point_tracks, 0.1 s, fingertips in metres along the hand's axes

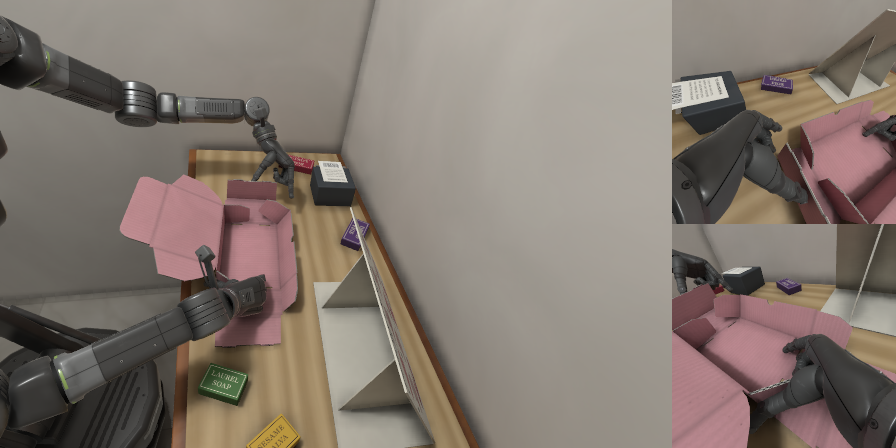R -224 143 841, -45 9 89, 88 -12 46, 79, tips 35 -21 114, 23 102 125, 6 44 74, -10 41 66, -21 39 59. L -176 -100 1023, -27 96 -6, -94 -28 -21, 69, tips 15 12 123, 15 -101 125, 6 -44 74, -10 -40 66, -21 -39 60. Base. Camera 716, 19 -74 -65
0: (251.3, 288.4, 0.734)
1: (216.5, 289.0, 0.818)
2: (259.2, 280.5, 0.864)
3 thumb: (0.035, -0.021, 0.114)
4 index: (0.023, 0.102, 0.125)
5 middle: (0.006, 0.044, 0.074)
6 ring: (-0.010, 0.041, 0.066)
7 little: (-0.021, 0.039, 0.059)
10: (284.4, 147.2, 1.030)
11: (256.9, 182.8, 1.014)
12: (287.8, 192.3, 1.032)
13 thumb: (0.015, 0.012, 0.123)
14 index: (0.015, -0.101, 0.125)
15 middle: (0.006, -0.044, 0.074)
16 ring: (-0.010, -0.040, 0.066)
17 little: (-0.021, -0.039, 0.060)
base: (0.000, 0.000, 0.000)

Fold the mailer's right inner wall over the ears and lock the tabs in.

0: (251.0, 292.0, 0.749)
1: (217.9, 291.5, 0.832)
2: (253.5, 285.2, 0.873)
3 thumb: (0.035, -0.016, 0.116)
4 index: (0.017, 0.101, 0.125)
6 ring: (-0.009, 0.040, 0.066)
7 little: (-0.021, 0.039, 0.060)
10: (293.4, 155.5, 1.015)
11: (261.1, 187.7, 0.993)
12: (290.3, 201.1, 1.014)
13 thumb: (0.018, 0.009, 0.124)
14 index: (0.015, -0.105, 0.123)
15 middle: (0.006, -0.044, 0.075)
